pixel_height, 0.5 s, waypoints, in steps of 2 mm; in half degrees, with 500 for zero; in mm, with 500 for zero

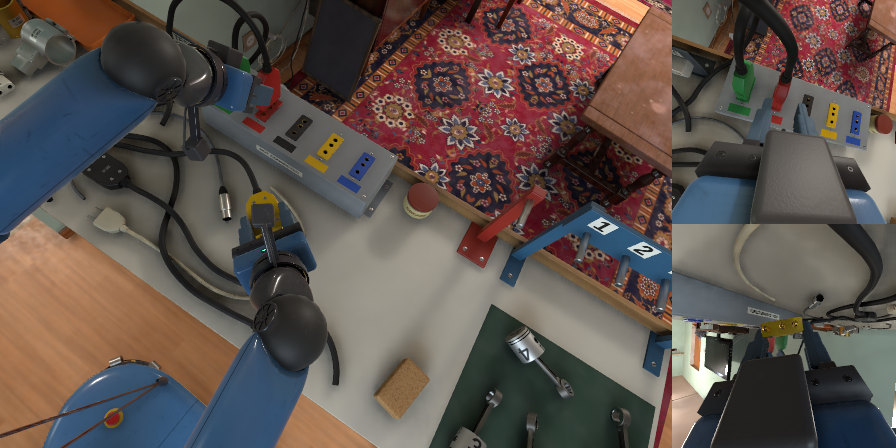R -36 522 238, -19 56 81, -90 22 -37, 49. L -68 460 429, 37 72 58, 89 -11 -44, 34. Camera 1485, 12 90 41, 99 -13 0

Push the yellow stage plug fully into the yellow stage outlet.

R268215492518489464487 L248092524462478498500
